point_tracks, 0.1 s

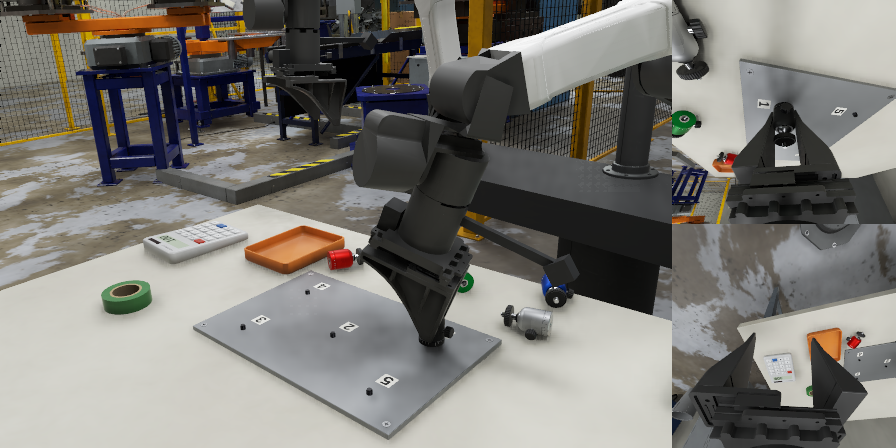R -17 -190 1025, -1 95 31, 46 28 -84, 75. L 105 109 630, -26 84 47, -43 34 -84, 27. Camera 354, -5 -94 -34
0: (325.5, 43.5, 0.988)
1: (313.7, 111.7, 1.065)
2: (337.9, 118.5, 0.985)
10: (474.2, 231.7, 0.574)
11: (425.8, 335.1, 0.611)
12: (438.5, 314.1, 0.650)

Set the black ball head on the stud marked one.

0: (325.5, 43.6, 0.988)
1: (313.8, 111.8, 1.066)
2: (338.0, 118.6, 0.986)
10: (473.6, 231.7, 0.573)
11: (427.1, 332.7, 0.615)
12: (437.3, 316.2, 0.646)
